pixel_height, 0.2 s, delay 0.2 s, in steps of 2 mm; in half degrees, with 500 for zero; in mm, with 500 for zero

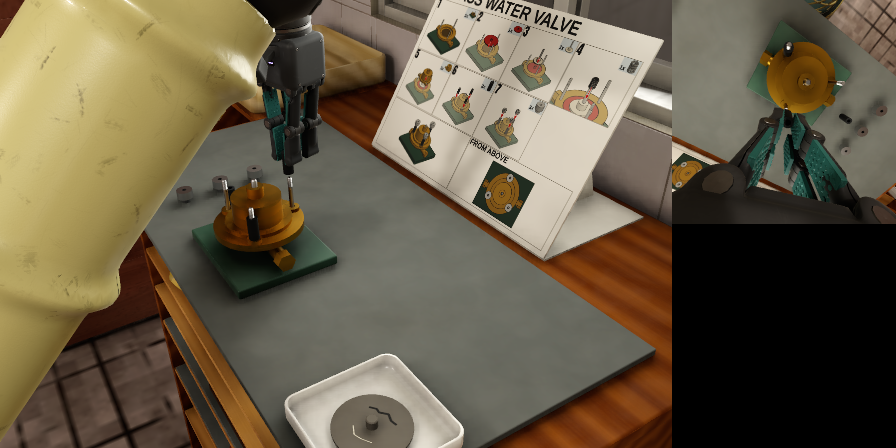R -71 375 790, 0 100 1, -71 -1 70, 12. Camera 1405, -2 53 85, 100 5 0

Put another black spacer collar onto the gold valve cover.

R294147513500500500488
